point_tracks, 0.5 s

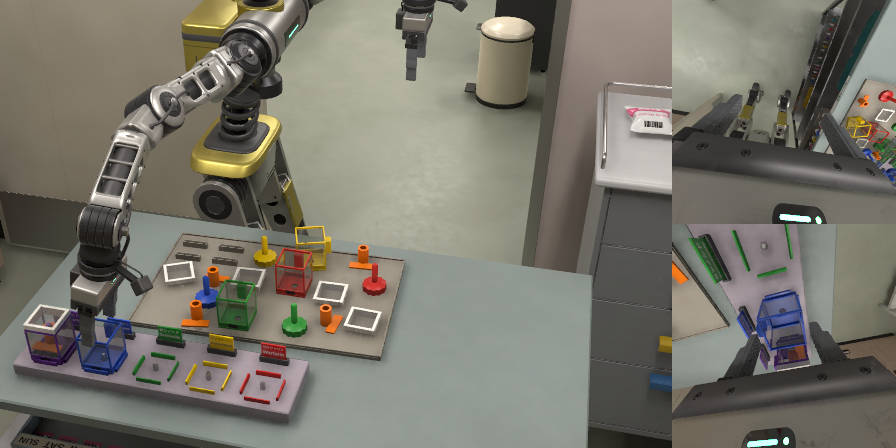R -401 169 1563, -16 79 59, -25 54 -80, 69. L 171 -343 1972, 0 83 56, -24 54 -80, 110. Base. Camera 1123, 0 -83 -56
0: (98.8, 269.1, 1.492)
1: (109.5, 307.2, 1.598)
2: (85.7, 340.3, 1.527)
10: (417.7, 7.9, 1.905)
11: (409.8, 74.6, 1.920)
12: (420.2, 50.0, 2.024)
base: (0.000, 0.000, 0.000)

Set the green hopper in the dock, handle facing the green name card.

0: (114.8, 256.0, 1.499)
1: (132.8, 295.4, 1.604)
2: (100.5, 325.4, 1.539)
10: (417.7, 7.9, 1.905)
11: (409.8, 74.6, 1.920)
12: (420.1, 50.0, 2.024)
